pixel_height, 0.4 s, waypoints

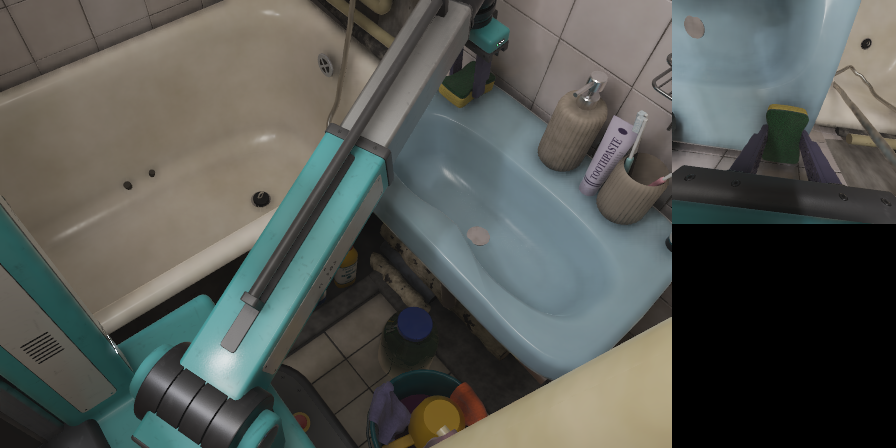R 270 770 860, 15 98 12, -61 0 79, 52. Camera 1379, 2 83 56, 100 -2 0

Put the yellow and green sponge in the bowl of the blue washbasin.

R464079619501500499498
